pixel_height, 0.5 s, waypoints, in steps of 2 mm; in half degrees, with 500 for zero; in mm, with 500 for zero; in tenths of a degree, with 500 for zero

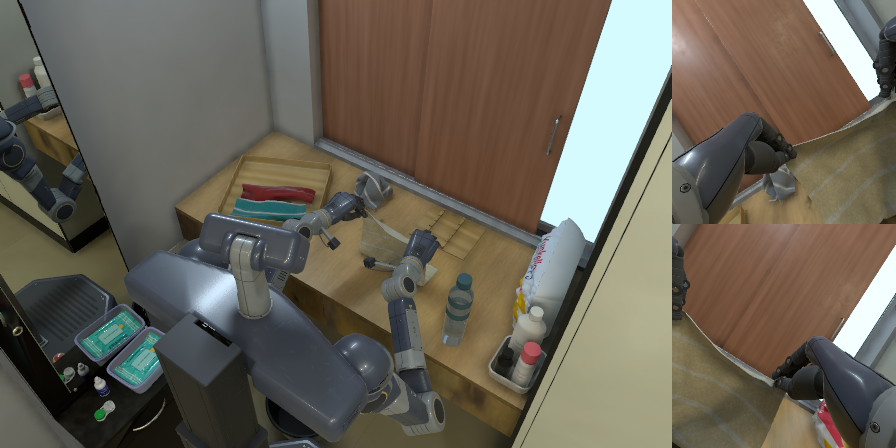R 223 1251 1140, 26 70 66, 36 -71 61, 0, tips 15 43 125, 25 49 125, 5 52 126, -13 47 122, -28 49 110. L 62 1248 1260, 57 70 43, -50 71 -50, 0, tips 14 -49 123, 25 -45 124, 3 -51 127, -11 -46 120, -28 -49 109. Base. Camera 2235, -1 72 70, 100 1 0

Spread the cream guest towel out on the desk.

R411261471500500500500t503527488i494485494m500491495r500500500l500500500 L353230473498500502500t503480491i495508496m501510495r500500500l500500500 B500500500
